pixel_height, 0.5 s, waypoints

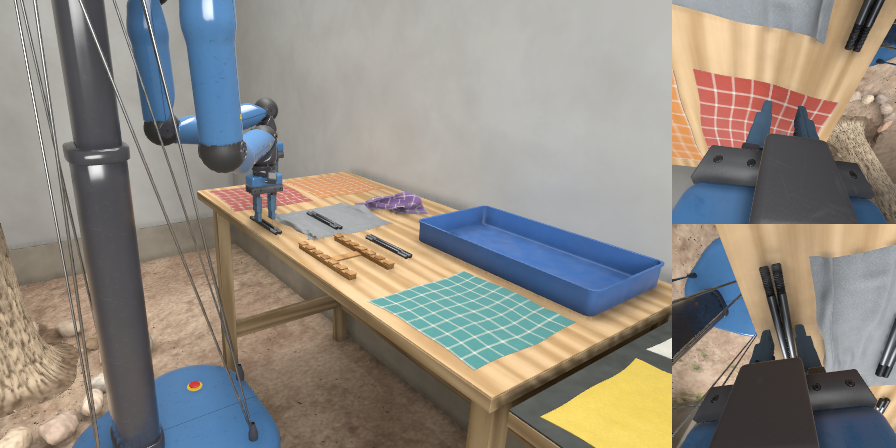R -200 445 1364, -1 100 0, 84 1 54, 32. L -215 386 1555, 0 100 1, -84 0 -54, 33. Base. Camera 478, 0 32 95, 100 -1 0

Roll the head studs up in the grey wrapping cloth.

R264220015500500500500 B500500500
